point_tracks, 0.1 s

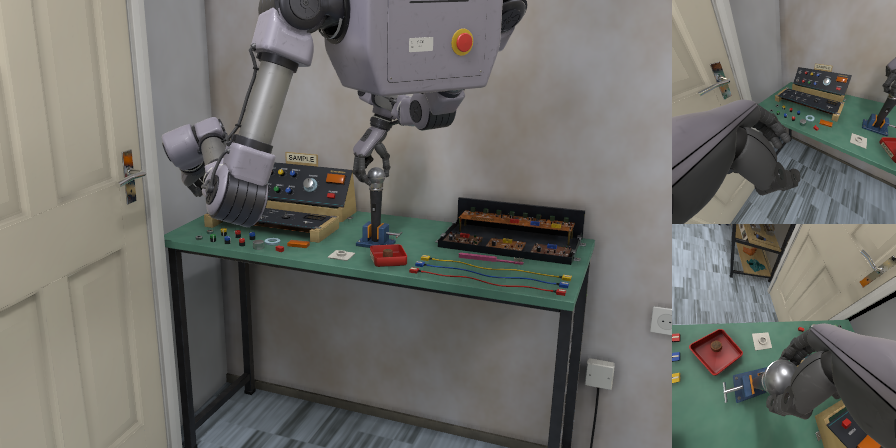R 114 -135 2127, 26 89 38, -89 37 -25, 43, tips 15 17 124, 23 75 125, 5 74 125, -12 43 55, -28 40 51. L -263 -68 1772, 50 71 50, 44 29 -85, 40, tips 15 -19 124, 23 -74 125, 5 -74 125, -11 -40 66, -27 -37 59. Base. Camera 744, -1 -95 -31
0: (364.6, 136.4, 2.082)
1: (384.8, 171.7, 2.135)
2: (365.3, 179.6, 2.120)
3: (0.015, 0.017, 0.124)
4: (0.023, 0.075, 0.125)
5: (0.005, 0.074, 0.125)
6: (-0.012, 0.043, 0.055)
7: (-0.028, 0.040, 0.051)
10: (193.8, 156.1, 1.712)
11: (227.9, 197.6, 1.746)
12: (220.0, 190.9, 1.797)
13: (0.015, -0.019, 0.124)
14: (0.023, -0.074, 0.125)
15: (0.005, -0.074, 0.125)
16: (-0.011, -0.040, 0.066)
17: (-0.027, -0.037, 0.059)
base: (0.000, 0.000, 0.000)

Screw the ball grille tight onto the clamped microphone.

0: (364.4, 135.7, 2.098)
1: (383.1, 174.5, 2.122)
2: (366.7, 178.2, 2.132)
3: (0.016, 0.035, 0.121)
4: (0.023, 0.067, 0.124)
5: (0.004, 0.066, 0.123)
6: (-0.012, 0.042, 0.056)
7: (-0.027, 0.039, 0.052)
10: (193.7, 156.1, 1.711)
11: (227.7, 197.6, 1.746)
12: (219.8, 190.9, 1.797)
15: (0.005, -0.075, 0.125)
16: (-0.012, -0.040, 0.065)
